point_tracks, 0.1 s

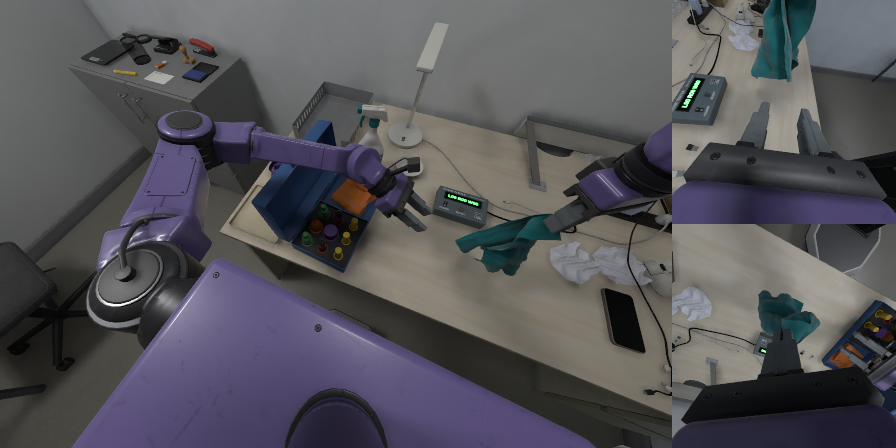R 394 -2 397, 0 47 88, -98 18 -10, 2. L 212 -12 552, 77 58 26, -46 78 -42, 41. Base. Head 25 62. Camera 698, 0 -47 -88
0: (637.6, 178.3, 0.292)
1: (562.5, 221.0, 0.398)
2: (551.6, 223.3, 0.396)
10: (386.5, 187.5, 0.521)
11: (417.5, 227.7, 0.539)
12: (424.7, 208.7, 0.564)
base: (0.000, 0.000, 0.000)
head: (0.435, 1.082)

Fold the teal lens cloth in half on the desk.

0: (637.6, 178.3, 0.292)
1: (562.4, 221.1, 0.398)
2: (551.7, 223.3, 0.396)
